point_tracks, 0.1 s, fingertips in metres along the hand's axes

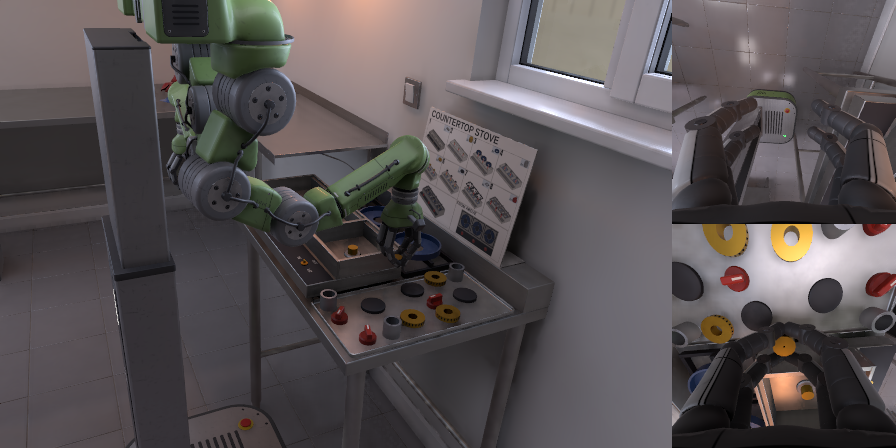R 145 80 1287, -5 90 43, -93 11 -36, 0, tips 19 -5 147, 18 7 147, -18 6 146, -18 -6 146. L -433 -128 1626, -5 90 43, 87 -17 46, 60, tips 18 38 147, 18 -38 146, -18 -38 146, -18 38 146. Base. Camera 728, 5 -90 -43
0: (401.6, 210.5, 1.235)
1: (399.9, 256.2, 1.290)
2: (392.4, 257.3, 1.283)
3 thumb: (0.019, -0.005, 0.147)
4 index: (0.018, 0.007, 0.147)
5 middle: (-0.018, 0.006, 0.146)
6 ring: (-0.018, -0.006, 0.146)
10: (187.5, 141.5, 1.575)
11: (203.3, 178.5, 1.644)
12: (176.8, 182.1, 1.608)
13 thumb: (0.018, 0.038, 0.147)
14 index: (0.018, -0.038, 0.146)
15 middle: (-0.018, -0.038, 0.146)
16 ring: (-0.018, 0.038, 0.146)
base: (0.000, 0.000, 0.000)

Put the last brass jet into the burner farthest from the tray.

0: (402.2, 207.3, 1.238)
1: (399.7, 252.3, 1.296)
2: (394.1, 254.8, 1.284)
3 thumb: (0.018, 0.002, 0.143)
4 index: (0.018, -0.004, 0.142)
5 middle: (-0.018, -0.002, 0.142)
6 ring: (-0.018, 0.002, 0.142)
10: (187.5, 141.5, 1.575)
11: (203.3, 178.5, 1.644)
12: (176.6, 182.1, 1.608)
14 index: (0.018, -0.039, 0.147)
15 middle: (-0.018, -0.039, 0.147)
16 ring: (-0.018, 0.039, 0.147)
